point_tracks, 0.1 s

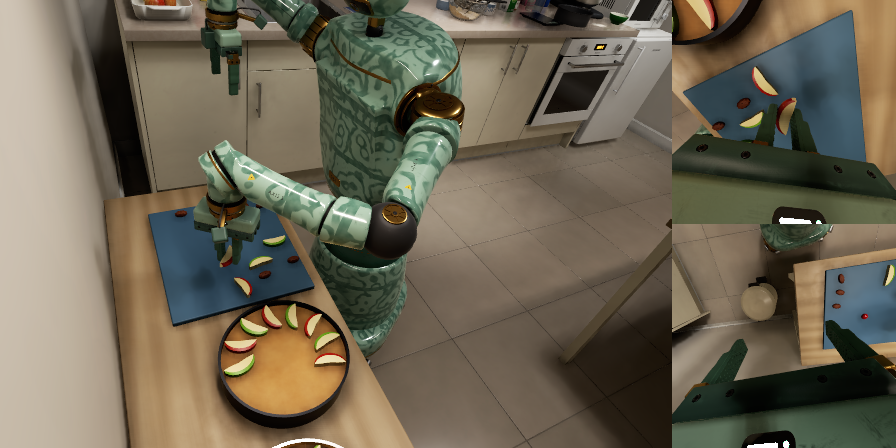R -265 -345 1008, -14 75 65, 50 62 -60, 110. L -214 63 846, -14 75 65, -97 -22 5, 20. Base. Camera 704, 14 -75 -65
0: (221.6, 24.7, 0.930)
1: (214.4, 67.0, 1.047)
2: (233.2, 89.5, 0.969)
10: (226.3, 208.0, 0.769)
11: (218.3, 252.3, 0.847)
12: (237.7, 256.7, 0.845)
base: (0.000, 0.000, 0.000)

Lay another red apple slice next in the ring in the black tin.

0: (221.7, 24.7, 0.930)
1: (214.4, 66.9, 1.047)
2: (233.3, 89.5, 0.969)
10: (230.2, 221.6, 0.731)
11: (222.1, 266.5, 0.810)
12: (241.1, 271.3, 0.807)
